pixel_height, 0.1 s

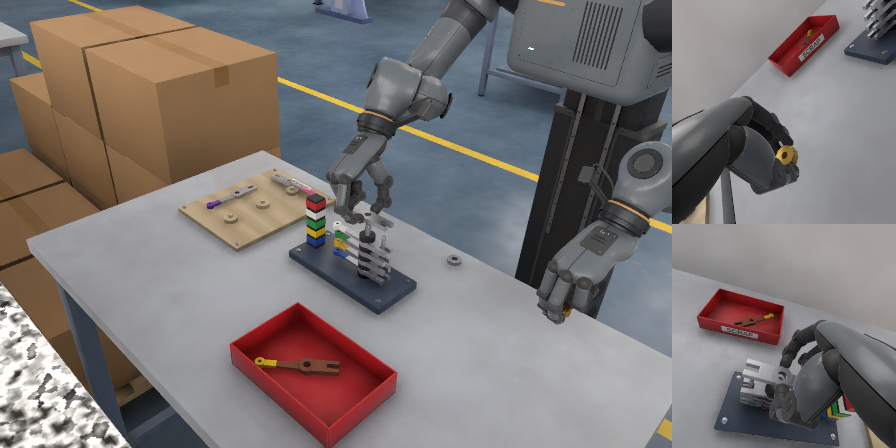R 57 491 772, 22 95 -24, -85 7 -52, 10, tips 18 27 108, 25 63 109, 6 45 64, -14 43 56. L 339 544 628, -1 100 0, 81 1 59, 21, tips 16 -27 123, 25 -65 125, 6 -64 125, -14 -42 56. Base. Camera 619, 1 55 84, 100 -2 0

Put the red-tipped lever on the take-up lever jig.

R365220123500500500490t501503499i500495498m500500501r500499501 L560304076500500500485t501484495i500508498m499508497r500500500
